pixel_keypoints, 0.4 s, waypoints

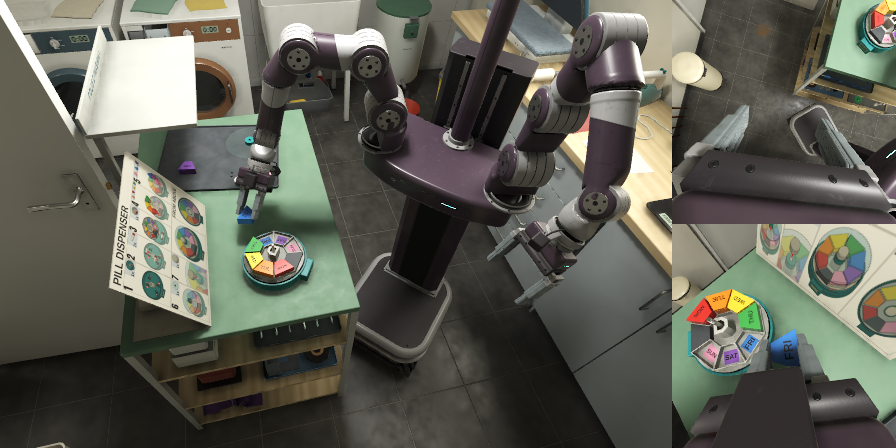R -255 -33 1167, -28 95 16, -93 -31 20, 37. L 352 108 825, -45 64 62, -31 -76 57, 94. Base. Camera 1009, 4 -62 -79

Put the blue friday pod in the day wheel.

R443439457427499463417485472 L718523500656544500687614500 B500500500
